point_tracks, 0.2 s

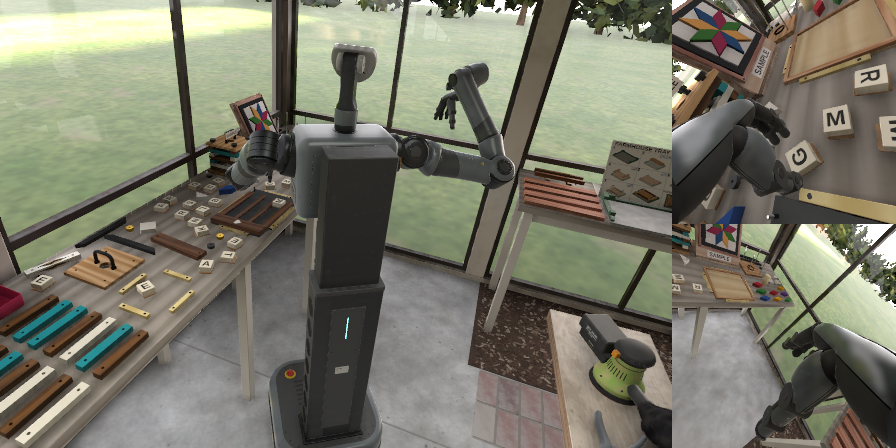R 419 -393 1611, -8 86 51, -23 -51 83, 96, tips 17 -13 122, 29 106 123, 6 107 125, -18 107 121. L -311 -224 1967, -8 86 50, 20 51 -84, 52, tips 17 -12 124, 27 -81 124, 6 -81 124, -13 -41 67. Base. Camera 1744, 8 -86 -51
0: (451.2, 88.2, 1.551)
1: (451.4, 125.0, 1.563)
2: (437.8, 115.7, 1.659)
3: (0.017, -0.013, 0.122)
4: (0.029, 0.106, 0.123)
5: (0.006, 0.107, 0.125)
6: (-0.018, 0.107, 0.121)
10: (268.5, 150.6, 1.907)
11: (269.0, 178.2, 1.937)
12: (267.9, 171.8, 1.997)
13: (0.017, -0.012, 0.124)
14: (0.027, -0.081, 0.124)
15: (0.006, -0.081, 0.124)
16: (-0.013, -0.041, 0.067)
base: (0.000, 0.000, 0.000)

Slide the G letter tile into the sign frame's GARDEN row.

0: (451.2, 88.1, 1.549)
1: (451.4, 125.0, 1.562)
2: (437.8, 115.6, 1.658)
10: (268.3, 150.6, 1.910)
11: (268.8, 178.1, 1.941)
12: (267.4, 171.6, 2.001)
14: (0.026, -0.080, 0.124)
16: (-0.013, -0.041, 0.066)
